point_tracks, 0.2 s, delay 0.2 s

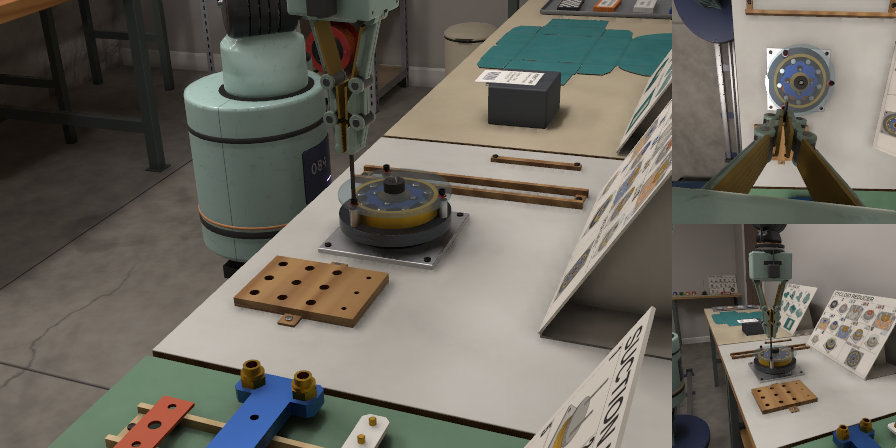R 19 -118 1209, 6 90 44, 86 18 -48, 4. Base. Camera 1413, -6 -90 -43
0: (344.4, 44.3, 1.157)
1: (341.6, 132.3, 1.215)
2: (357.0, 134.7, 1.204)
base: (0.000, 0.000, 0.000)

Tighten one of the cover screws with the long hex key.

0: (344.6, 49.6, 1.160)
1: (343.0, 137.3, 1.217)
2: (356.0, 139.4, 1.208)
